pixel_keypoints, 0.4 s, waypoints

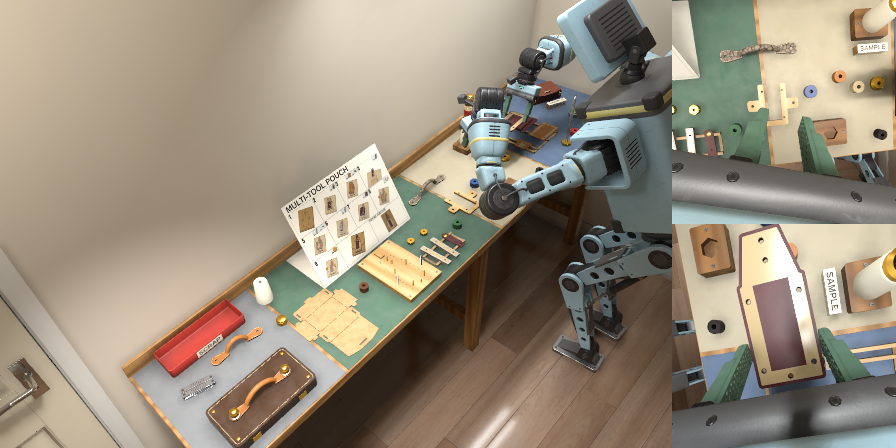R 666 -403 2144, -16 89 44, -73 -41 56, 72. L 440 -271 1889, -6 47 88, 89 -37 26, 33. Base. Camera 2213, -11 -72 -68

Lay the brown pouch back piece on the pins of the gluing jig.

R687290500687342501667333498 L643341500 B493544518
